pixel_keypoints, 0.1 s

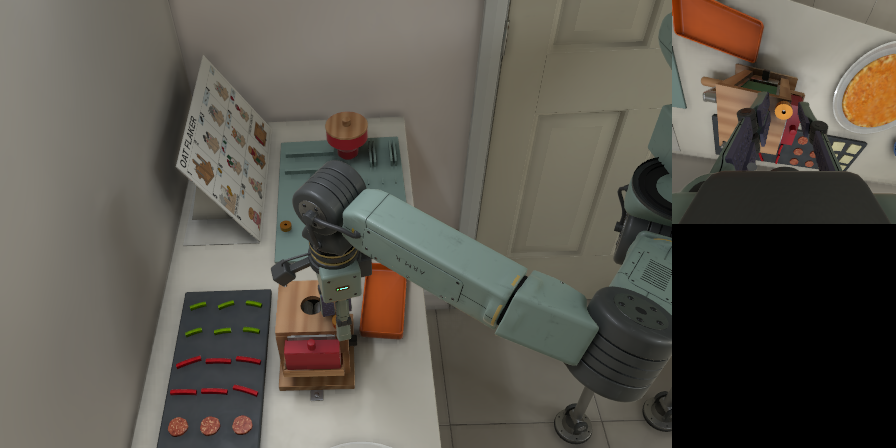R 6 137 997, 5 69 73, 22 70 -68, 36. Camera 1728, -5 -69 -73

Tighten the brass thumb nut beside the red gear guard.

R498559500490621495516653505
